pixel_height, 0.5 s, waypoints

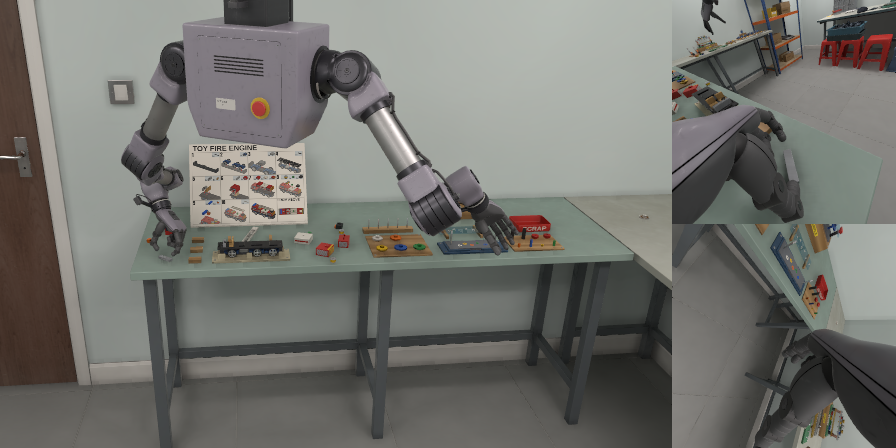R 459 742 1604, 47 76 -45, 35 30 89, 96, tips 15 -12 123, 26 105 124, 5 106 125, -16 106 122, -40 102 103. L -525 911 1891, -19 93 -32, -91 -4 41, 37, tips 15 -11 113, 24 -82 115, 5 -43 74, -11 -40 66, -27 -37 59. Base. Camera 934, 1 39 92, 100 -2 0

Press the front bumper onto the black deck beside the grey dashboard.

R498248192500500500500t500500500i500500500r500500500 L165254017500500501500t500500500i500499501m500500500r500500500l500500500 B500500500
